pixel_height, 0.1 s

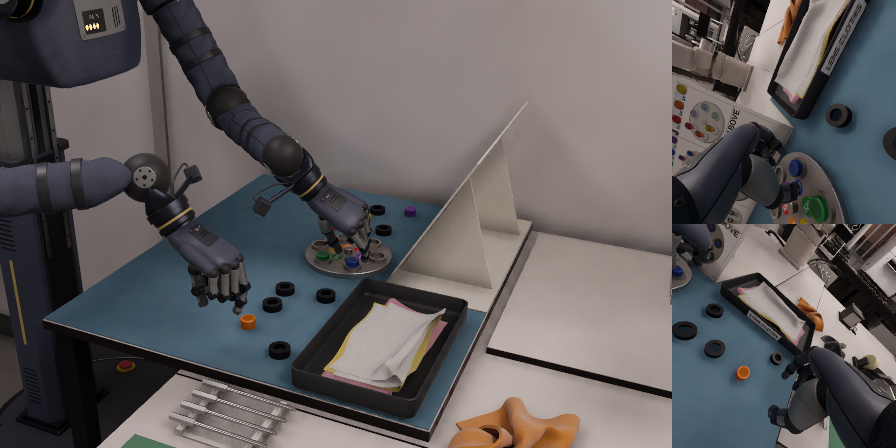R -168 596 1014, 0 100 0, 94 0 -35, 27, tips 15 18 124, 15 76 126, 6 44 74, -10 41 66, -22 39 60. L 39 624 1252, 24 91 34, -81 0 58, 27, tips 15 -17 125, 15 -76 125, 6 -44 74, -10 -40 66, -21 -39 60. Base. Camera 670, 1 41 91, 100 -2 0

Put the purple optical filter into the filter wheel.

R219302074500500500499t500499500i500501500m500500500r500500499l500500500 L351242063498498502499t500500500i500500500m500500500r500500500l500500500 B500500500
